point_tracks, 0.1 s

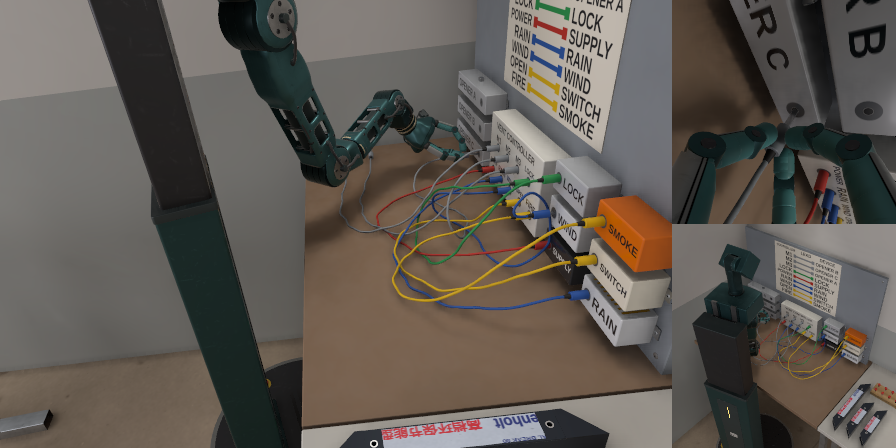R 329 -193 1275, 91 40 8, 16 -18 -97, 11, tips 0 -16 153, 9 5 150, -14 8 153. Base. Camera 605, -11 -85 -52
0: (418.3, 131.8, 1.265)
1: (456.3, 152.6, 1.290)
2: (461.1, 148.8, 1.260)
3: (0.000, -0.016, 0.153)
4: (0.009, 0.005, 0.150)
5: (-0.014, 0.008, 0.153)
base: (0.000, 0.000, 0.000)

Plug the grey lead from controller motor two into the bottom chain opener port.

0: (421.1, 131.4, 1.264)
1: (459.9, 151.5, 1.284)
2: (463.1, 149.0, 1.265)
3: (0.000, -0.011, 0.151)
5: (-0.009, 0.005, 0.150)
